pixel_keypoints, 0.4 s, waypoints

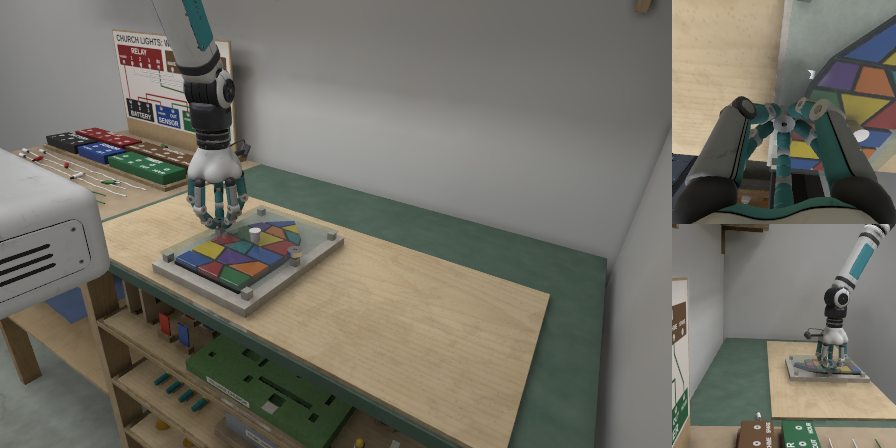R -236 -12 838, -5 90 43, 21 43 -88, 25, tips 0 -20 146, 20 -6 148, 12 16 147, -13 16 147, -20 -7 147. Base. Camera 438, 5 -90 -44

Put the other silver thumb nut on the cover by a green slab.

R379404499373485491393495509t500496500i503498499m502504499r498503499l496499500
